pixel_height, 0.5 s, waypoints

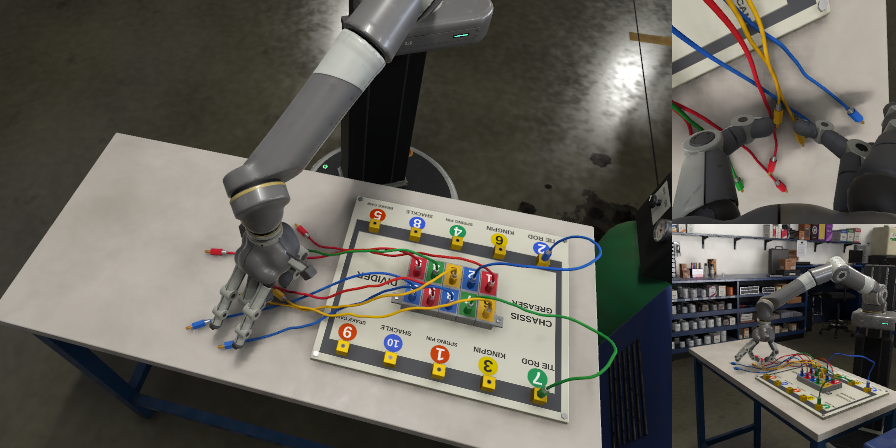R -117 877 443, 2 99 -11, -64 -7 -76, 23, tips 0 -24 158, 30 124 156, 0 22 160, -30 125 157. Base. Camera 919, 0 83 56, 100 0 0

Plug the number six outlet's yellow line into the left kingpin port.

R281295011495503496501t500500500i500500500m500500500r500499501 B500500500
